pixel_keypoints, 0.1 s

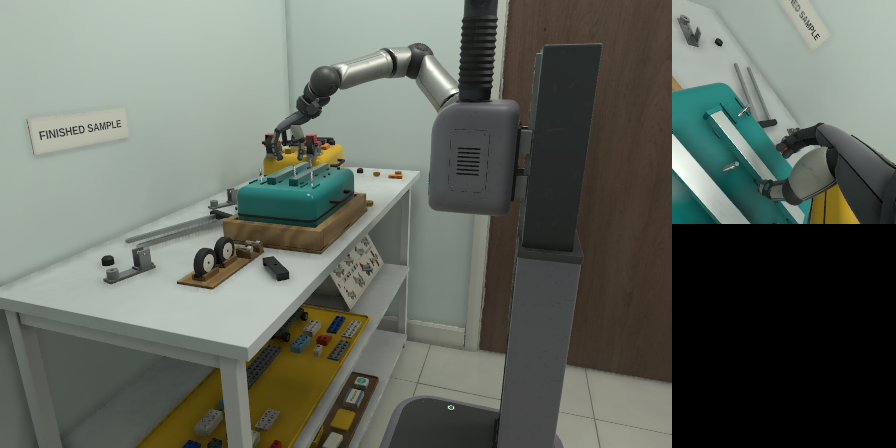R -116 -170 1224, 4 95 31, -96 -6 29, 40, tips 13 13 105, 20 65 105, 5 66 106, -8 34 55. Base. Camera 1153, -1 -95 -31

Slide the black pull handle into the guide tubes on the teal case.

R450324499t500500500i500500500m500500500r500500500 B504495500
